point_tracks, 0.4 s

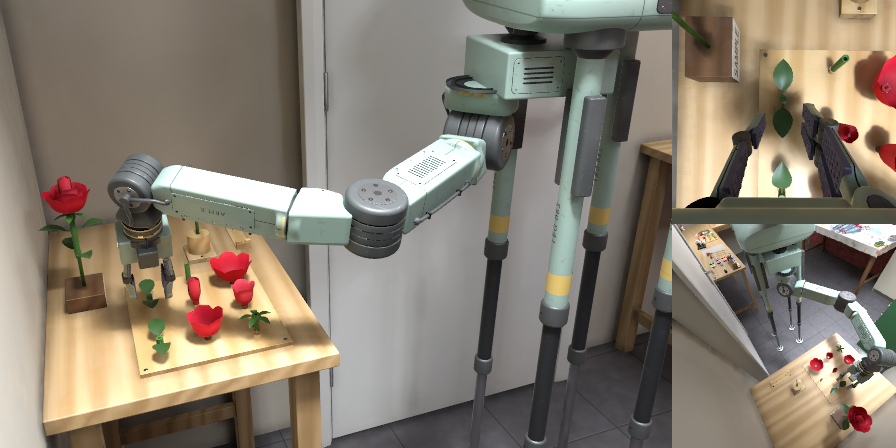R -331 110 1180, -12 70 70, 93 -16 32, 46. Base. Camera 635, -1 -91 -41
0: (143.2, 238.5, 1.096)
1: (129.4, 288.5, 1.170)
2: (167.5, 281.4, 1.191)
base: (0.000, 0.000, 0.000)

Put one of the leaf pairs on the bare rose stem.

0: (143.5, 249.7, 1.107)
1: (130.1, 298.8, 1.180)
2: (167.8, 291.8, 1.200)
